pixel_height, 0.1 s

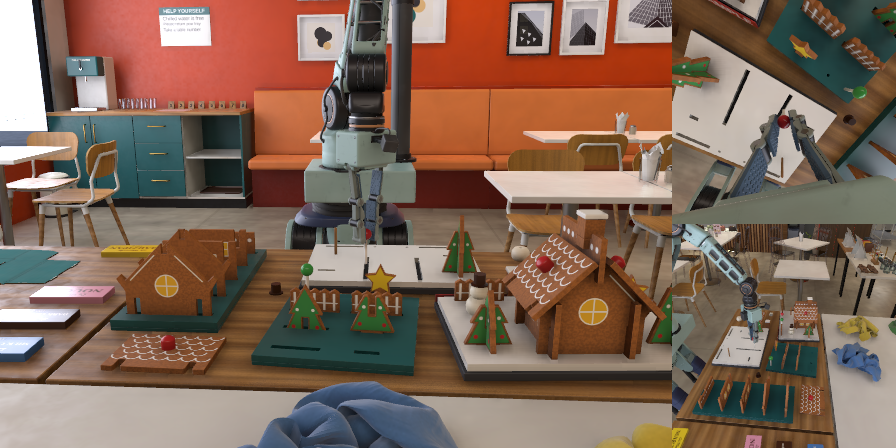R 52 275 1065, -1 100 -1, -76 -1 -65, 19. Base. Camera 382, 0 24 97, 100 1 0

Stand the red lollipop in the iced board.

R377223107501500500481 B500500500
